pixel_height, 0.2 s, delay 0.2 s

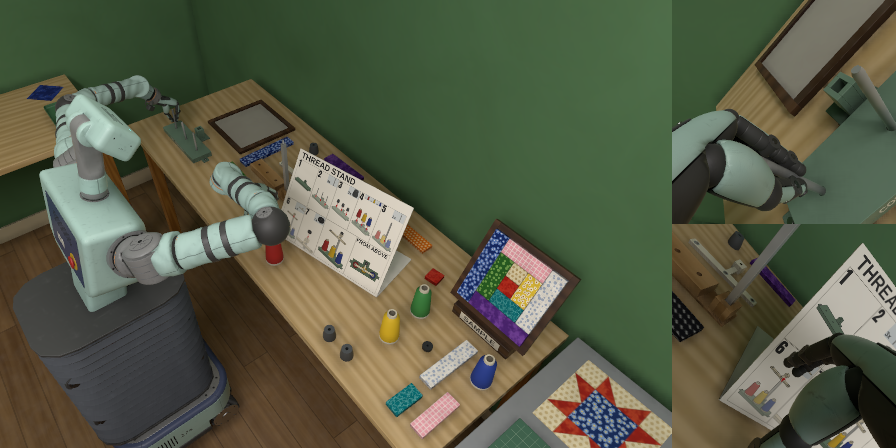R -228 1127 1147, 0 100 0, 78 0 63, 81, tips 13 -10 103, 18 89 104, 3 90 105. L -638 1221 1738, 0 100 0, -79 0 -62, 0, tips 13 -32 105, 20 -44 106, 5 -43 105. Base. Camera 1287, 0 72 69, 100 -1 0

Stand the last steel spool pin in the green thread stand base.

R259205160 L173118065500500500527t500512500i501486499m500484500
